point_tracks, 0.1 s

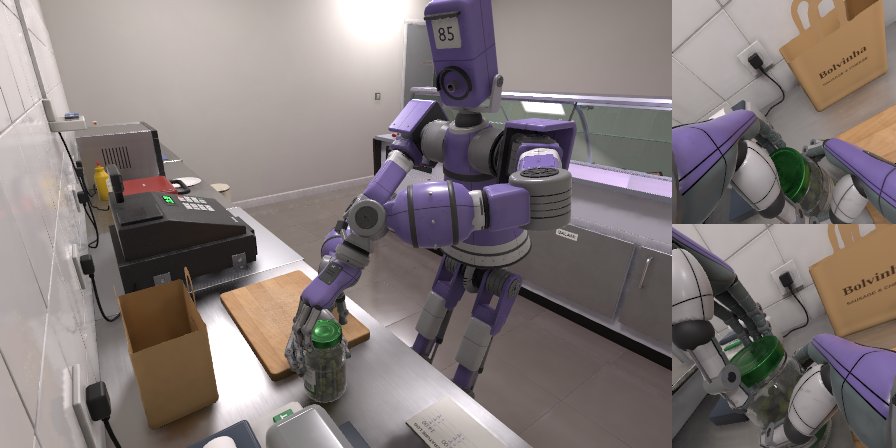R -22 261 743, 37 73 -57, -91 17 -38, 76, tips 15 4 125, 21 94 126, 4 95 125, -13 92 122. L -24 197 720, 3 92 38, 78 -26 57, 80, tips 15 1 125, 21 -94 126, 4 -94 126, -12 -95 122. Camera 589, -2 -93 -38
0: (303.6, 305.1, 0.812)
1: (346.0, 350.6, 0.761)
2: (300.5, 365.4, 0.725)
3: (0.015, 0.004, 0.125)
4: (0.021, 0.094, 0.126)
5: (0.004, 0.095, 0.125)
6: (-0.013, 0.092, 0.122)
10: (319.3, 271.9, 0.674)
11: (342.6, 317.4, 0.748)
12: (299.9, 339.3, 0.691)
13: (0.015, 0.001, 0.125)
14: (0.021, -0.094, 0.126)
15: (0.004, -0.094, 0.126)
16: (-0.012, -0.095, 0.122)

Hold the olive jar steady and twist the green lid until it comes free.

0: (303.6, 305.2, 0.812)
1: (342.6, 351.8, 0.758)
2: (304.2, 364.3, 0.727)
3: (0.017, 0.055, 0.113)
4: (0.021, 0.073, 0.128)
5: (0.004, 0.077, 0.123)
6: (-0.012, 0.084, 0.122)
10: (320.5, 271.9, 0.674)
11: (348.1, 323.0, 0.732)
12: (296.5, 332.8, 0.708)
